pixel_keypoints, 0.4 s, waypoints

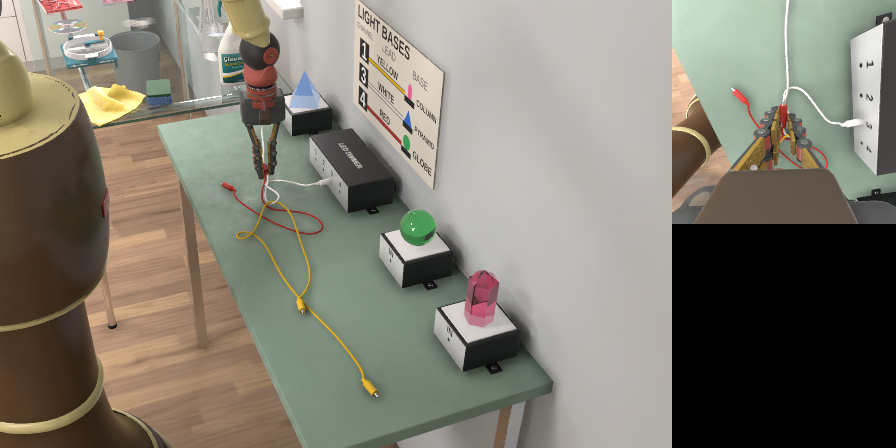R -156 -127 1830, -1 81 58, 98 -10 16, 11. Base. Camera 1026, 1 -82 -58

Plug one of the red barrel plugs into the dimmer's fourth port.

R444351487441421490450423485
